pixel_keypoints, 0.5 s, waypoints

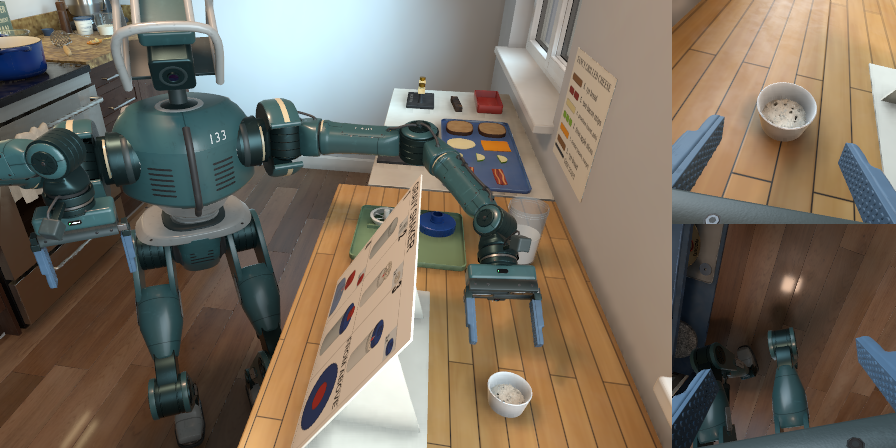R -402 78 812, -1 86 52, -93 18 -31, 110. L 277 185 803, -7 89 -46, -99 -1 12, 92. Base. Camera 643, 1 -86 -52

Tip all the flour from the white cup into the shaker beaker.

R238474500 L659575510631672504700677511 B500500500
